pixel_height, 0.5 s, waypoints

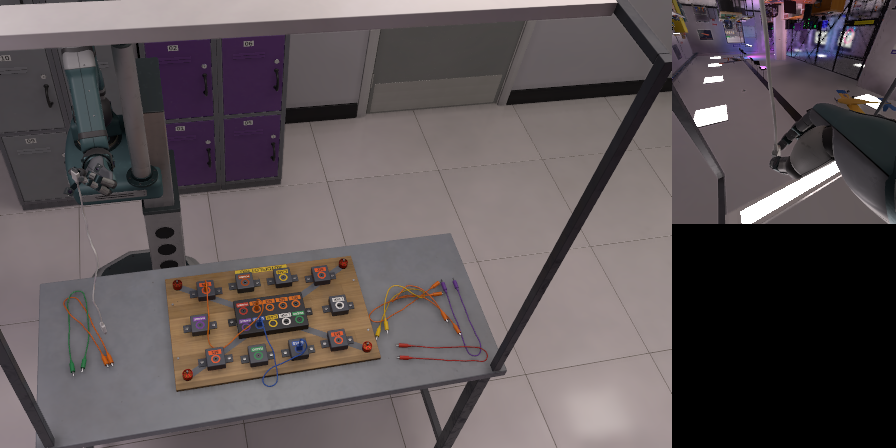R -428 1162 1043, -34 -77 -53, 85 0 -53, 5, tips 13 33 124, 16 61 125, 7 45 65. Base. Camera 1846, 8 77 63, 100 -10 0

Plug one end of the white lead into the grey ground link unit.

R078175684500500500495t500505499i501495499m500500500 B500500500
